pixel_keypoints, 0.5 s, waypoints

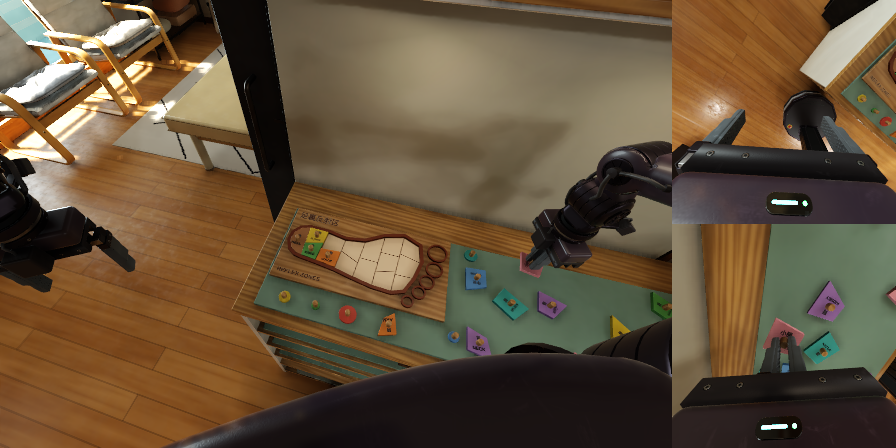R 444 83 677, 1 58 81, 1 81 -58, 11. L -386 75 467, 0 58 81, 96 -23 17, 110. Base. Camera 679, 0 -58 -81

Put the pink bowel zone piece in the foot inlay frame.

R651487511625530504633539515 L185505499296555500204588500 B500500500
